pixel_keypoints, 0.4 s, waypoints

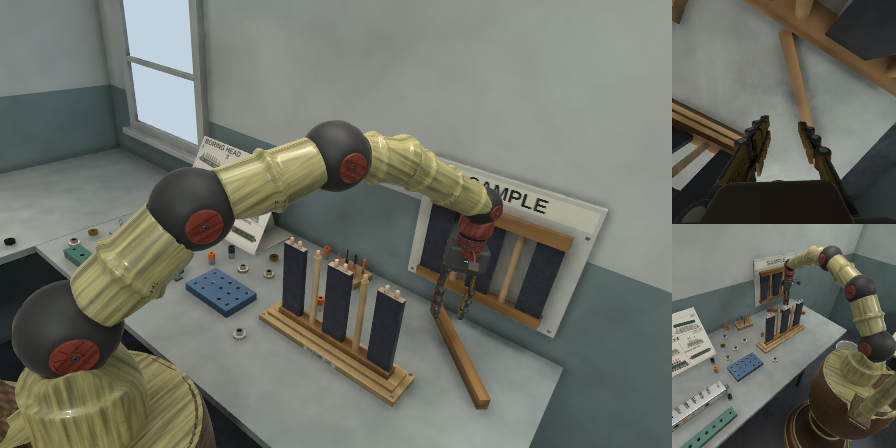R 274 205 1078, -14 88 45, 98 18 -3, 46. Base. Camera 812, 9 -87 -48

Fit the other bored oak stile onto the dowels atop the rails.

R627585563604641558629640568 B500500500
